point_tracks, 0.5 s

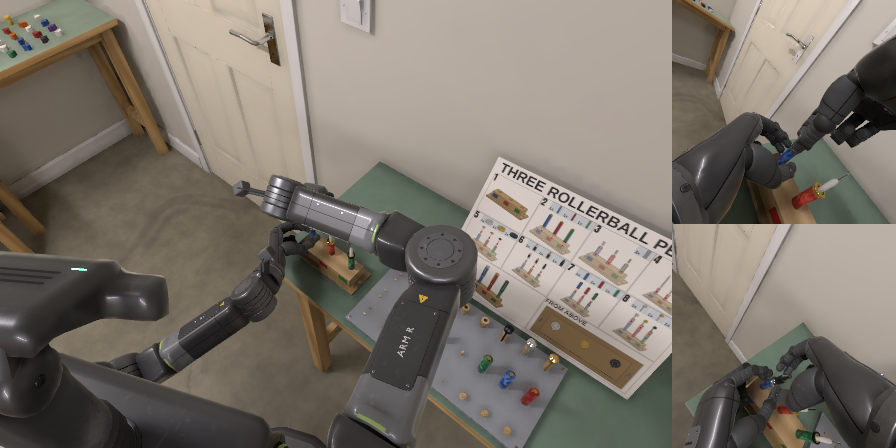R -59 -7 977, 6 61 79, 34 -75 56, 22, tips 15 28 125, 23 66 126, 6 65 126, -10 40 65, -21 39 58. L -59 21 1010, 81 -25 53, 55 64 -53, 21, tips 15 -29 124, 23 -65 125, 6 -65 125, -10 -41 63, -21 -40 56. Base. Camera 868, -5 -61 -79
0: (302.7, 183.1, 0.882)
1: (305.2, 226.8, 0.965)
2: (312.3, 212.7, 0.989)
3: (0.015, 0.028, 0.125)
4: (0.023, 0.066, 0.126)
5: (0.006, 0.065, 0.126)
6: (-0.010, 0.040, 0.065)
7: (-0.021, 0.039, 0.058)
10: (263.4, 246.6, 0.947)
11: (314.3, 237.9, 0.999)
12: (305.1, 226.3, 1.021)
13: (0.015, -0.029, 0.124)
14: (0.023, -0.065, 0.125)
15: (0.006, -0.065, 0.125)
16: (-0.010, -0.041, 0.063)
17: (-0.021, -0.040, 0.056)
base: (0.000, 0.000, 0.000)

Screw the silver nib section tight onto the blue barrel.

0: (303.4, 183.0, 0.882)
1: (313.8, 225.8, 0.965)
2: (304.4, 213.5, 0.988)
7: (-0.021, 0.039, 0.059)
10: (263.5, 247.0, 0.947)
11: (314.5, 238.3, 1.000)
12: (305.1, 226.6, 1.022)
13: (0.015, -0.028, 0.124)
16: (-0.010, -0.040, 0.066)
17: (-0.022, -0.040, 0.059)
